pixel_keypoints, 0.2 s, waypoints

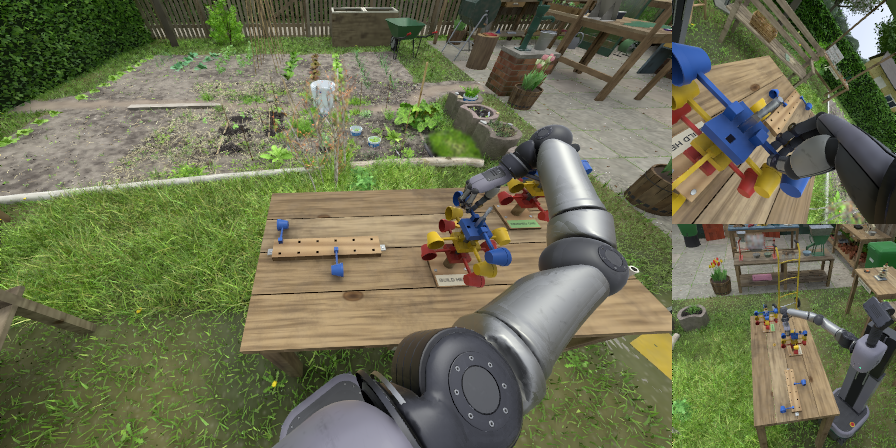R 358 -43 596, -1 67 75, -100 5 -6, 4, tips 13 31 104, 20 47 105, 4 47 105, -8 36 46. Base. Head -33 50. Camera 650, 0 -64 -77

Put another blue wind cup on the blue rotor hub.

R656417501638474502626475501t500496500i500504500m500503500r500500500 B500500500 E501500
